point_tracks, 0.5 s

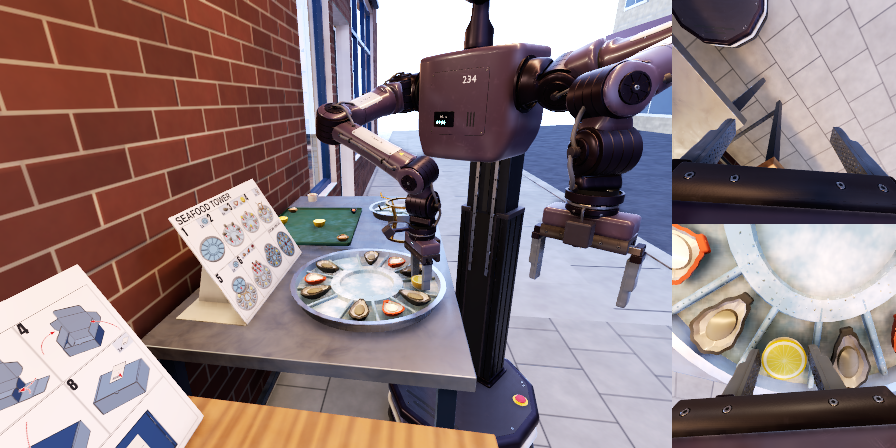R 221 146 904, 5 94 33, -20 -31 93, 54. L 381 94 548, 5 94 33, 63 23 -74, 110. Base. Camera 482, -5 -94 -33
0: (420.6, 236.0, 0.865)
1: (425.7, 285.4, 0.870)
2: (413.5, 272.3, 0.939)
10: (589.3, 210.1, 0.509)
11: (626.2, 298.1, 0.500)
12: (531.6, 269.0, 0.596)
base: (0.000, 0.000, 0.000)

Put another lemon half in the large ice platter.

0: (419.9, 224.1, 0.860)
1: (425.5, 275.3, 0.858)
2: (411.9, 260.5, 0.941)
10: (589.2, 209.9, 0.509)
11: (626.2, 297.9, 0.500)
12: (531.6, 268.9, 0.597)
